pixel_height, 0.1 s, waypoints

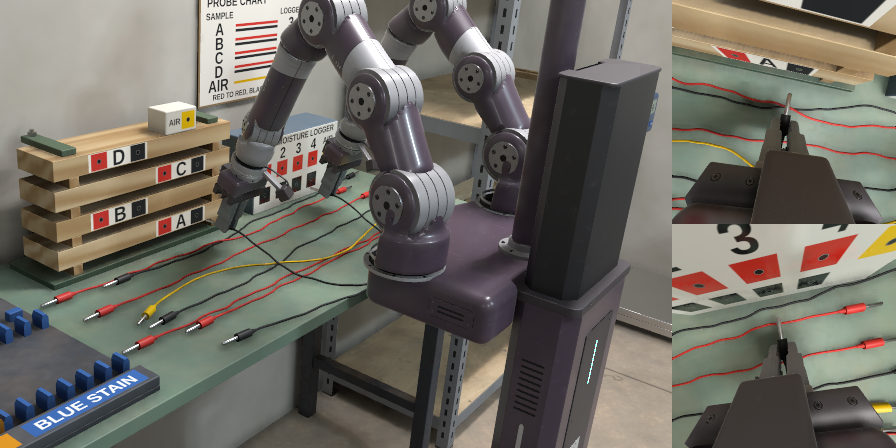R 27 601 1737, -28 93 22, 60 -1 80, 13. L -171 592 1471, -30 93 21, 58 1 82, 13. Base. Camera 651, 3 37 93, 100 -7 0

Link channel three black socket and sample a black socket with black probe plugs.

R324189049501499501487 L224220058501501500487
